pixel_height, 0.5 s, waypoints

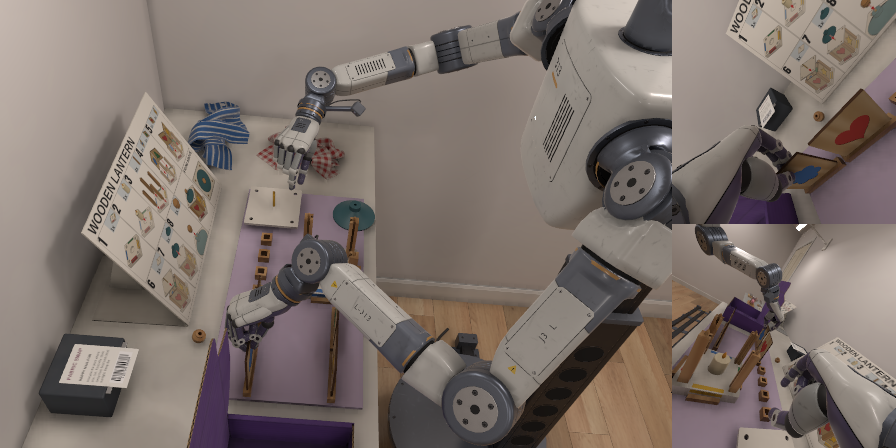R -16 845 931, -8 90 -42, -36 -42 -83, 19, tips 15 23 125, 15 71 125, 7 44 74, -10 40 66, -21 39 59. L -81 885 544, -5 95 -31, 100 4 -4, 0, tips 16 -40 124, 25 -53 125, 8 -53 125, -10 -40 61, -21 -38 54. Base. Camera 997, 6 72 69, 100 -8 0

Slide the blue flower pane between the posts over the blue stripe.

R296180152500500500501t500500500i500500500m500500500l500500500 L256280263500519500500t503471485i496514493m497516491r500500500l500500500 B500500500
